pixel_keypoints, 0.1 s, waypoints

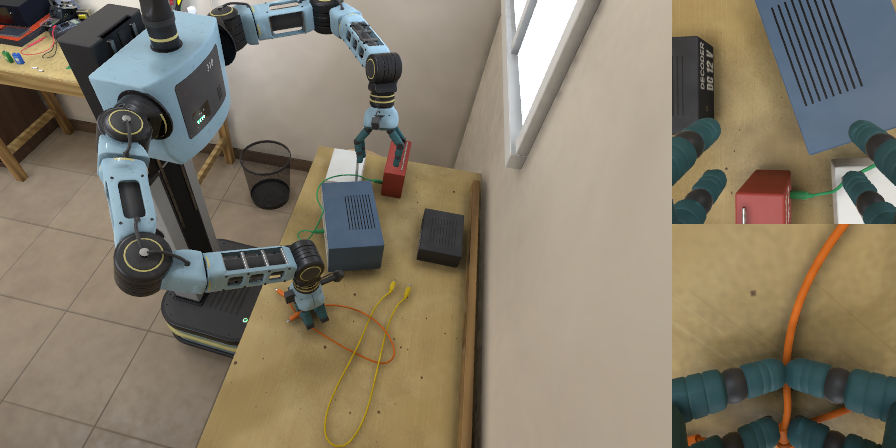R -67 217 1055, -2 64 77, 44 70 -57, 0, tips 19 -6 110, 19 8 110, -19 9 109, -19 -10 109. L 112 -172 1109, 1 87 50, -96 -13 23, 77, tips 18 47 131, 19 -46 132, -19 -46 132, -19 47 131. Base. Camera 946, 2 -64 -77

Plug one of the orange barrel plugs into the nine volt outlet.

R469586486470620488473630488t500503497i500495496m500497497r500503497 L545330498526397498560402500i500501500m500500500r500499500 B500500500
